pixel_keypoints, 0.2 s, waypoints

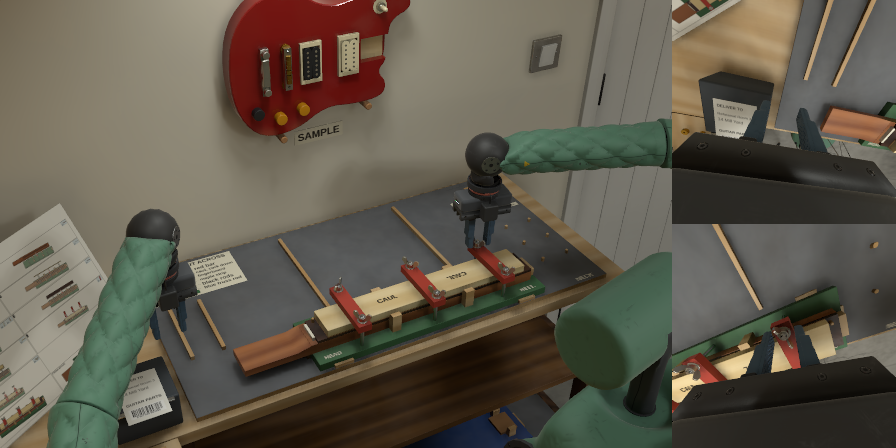R 302 34 1766, 1 82 57, 96 -16 22, 30. L -304 189 1511, 1 82 57, 90 -26 35, 38. Base. Camera 1150, -1 -82 -57

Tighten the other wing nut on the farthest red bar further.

R645450500629524500651518500 L325576500349646500318660500
